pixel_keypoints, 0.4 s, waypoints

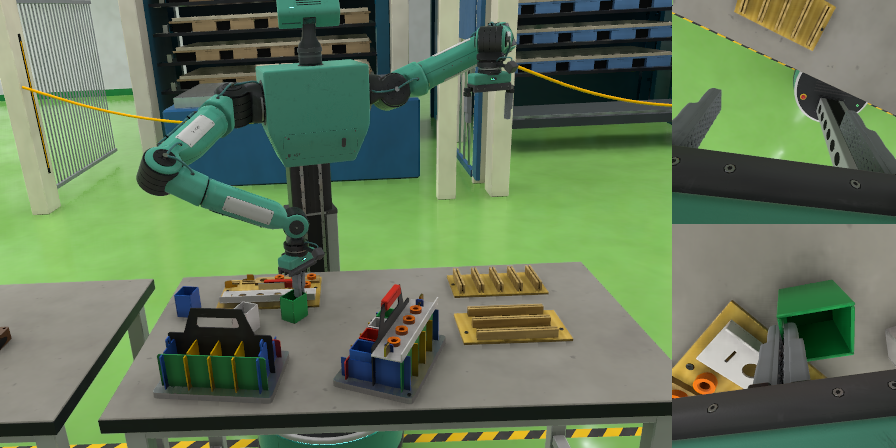R -102 192 1674, 4 94 34, -59 30 -75, 2. L 430 -305 1688, 5 94 34, -97 13 -21, 110. Base. Camera 815, -5 -94 -34

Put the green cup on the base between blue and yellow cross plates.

R459530496464588494460591498 L651274500 B500500500
